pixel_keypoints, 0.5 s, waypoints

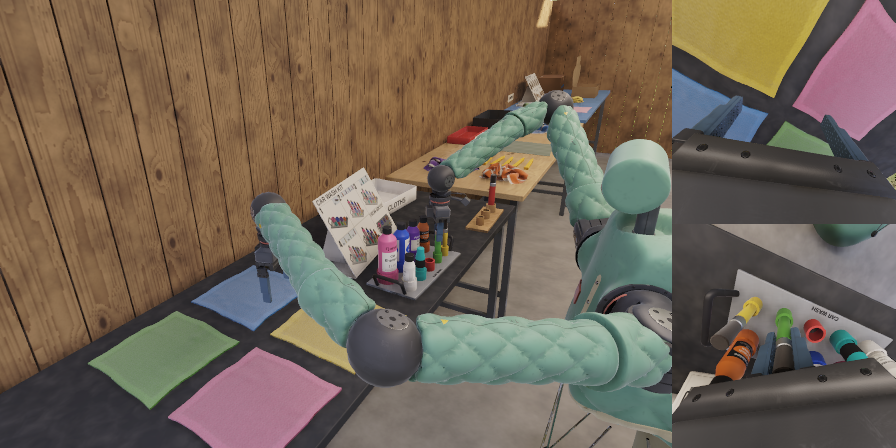R 355 42 1549, 5 92 39, -1 39 -92, 20. L -150 158 1155, 5 92 39, -32 39 -87, 110. Base. Camera 774, -5 -92 -39

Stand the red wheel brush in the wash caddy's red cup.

R602468500599511507603522493 L436527500 B500500500
